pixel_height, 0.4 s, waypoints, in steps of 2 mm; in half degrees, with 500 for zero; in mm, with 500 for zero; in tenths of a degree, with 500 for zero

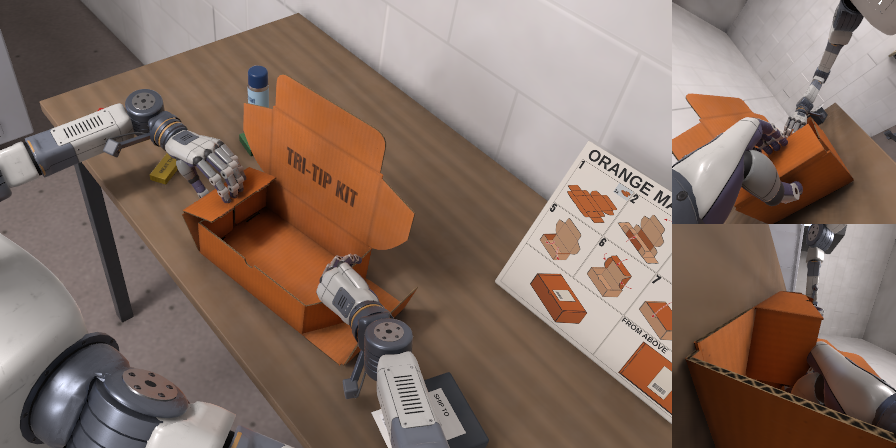R 88 930 737, 27 50 82, -89 -19 41, 0, tips 9 42 122, 21 52 125, 5 54 124, -13 55 123, -28 50 109. L -153 889 881, 54 70 -47, -52 72 46, 58, tips 15 -10 124, 21 -83 126, 3 -83 125, -12 -84 121, -27 -86 109. Base. Camera 1798, 5 73 68, 100 -7 0

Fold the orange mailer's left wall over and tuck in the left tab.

R348282428503499497500t511537478i498477487m500489494r501492497l500501500 L231207453512500514499t500499500i500500500m501500501r500501500l499500500 B500499500
